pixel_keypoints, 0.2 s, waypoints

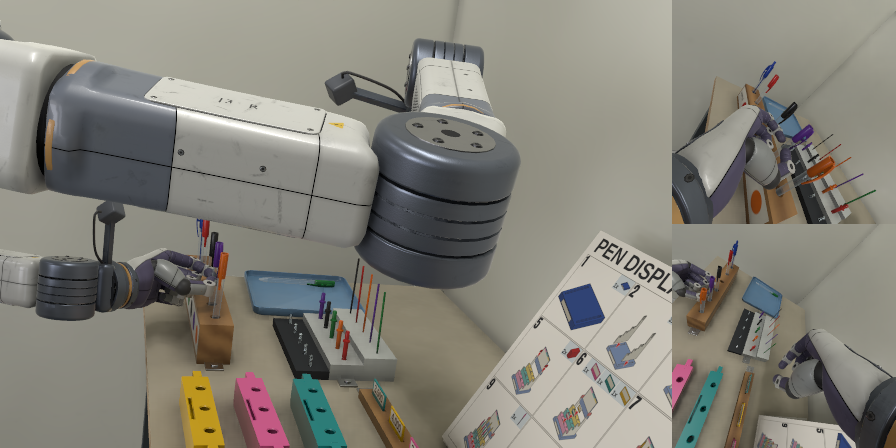R 71 15 1014, -13 96 23, 4 -23 97, 3, tips 15 34 124, 16 60 125, 6 44 74, -10 40 66, -21 39 60. L -162 80 1201, 92 25 29, 22 30 -93, 4, tips 18 -33 106, 18 -59 108, 7 -45 63, -10 -42 56, -22 -41 51. Camera 1245, 13 -96 -23

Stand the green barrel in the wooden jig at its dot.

R575367500560523498559514502t500500500i500501500m500500500r500500500l500500500 L291554498377589497376579500t500500500i500499500m500501506r500500502l500501504
